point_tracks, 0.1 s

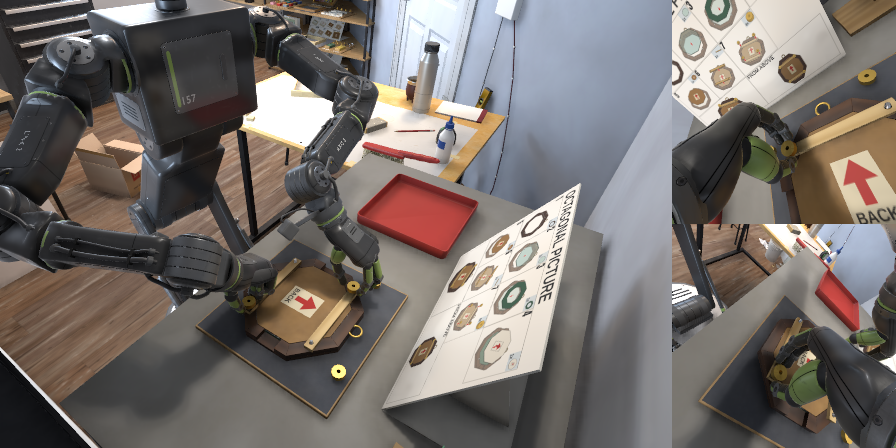R -163 140 726, -5 78 63, 48 -54 70, 27, tips 15 26 124, 24 68 125, 6 68 125, -10 43 56, -22 42 51. L 33 117 764, -3 77 64, -90 -30 32, 25, tips 15 -27 124, 24 -66 126, 6 -67 125, -10 -43 56, -22 -42 51. Base. Camera 632, 4 -77 -64
0: (240.5, 251.5, 0.650)
1: (239.2, 307.3, 0.709)
2: (255.1, 290.4, 0.742)
3: (0.015, 0.026, 0.124)
4: (0.024, 0.068, 0.125)
5: (0.006, 0.068, 0.125)
6: (-0.010, 0.043, 0.056)
7: (-0.022, 0.042, 0.051)
10: (355.7, 236.8, 0.687)
11: (341.5, 278.7, 0.771)
12: (362.3, 286.7, 0.757)
13: (0.015, -0.027, 0.124)
14: (0.024, -0.066, 0.126)
15: (0.006, -0.067, 0.125)
16: (-0.010, -0.043, 0.056)
17: (-0.022, -0.042, 0.051)
base: (0.000, 0.000, 0.000)

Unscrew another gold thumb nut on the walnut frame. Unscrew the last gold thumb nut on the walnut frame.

0: (240.1, 251.6, 0.650)
1: (235.4, 304.1, 0.715)
2: (259.1, 293.2, 0.737)
4: (0.023, 0.068, 0.125)
5: (0.006, 0.069, 0.125)
6: (-0.010, 0.041, 0.061)
7: (-0.021, 0.040, 0.056)
10: (356.5, 236.7, 0.688)
11: (344.3, 275.5, 0.778)
12: (359.8, 289.7, 0.751)
14: (0.024, -0.069, 0.126)
16: (-0.010, -0.043, 0.059)
17: (-0.022, -0.041, 0.054)
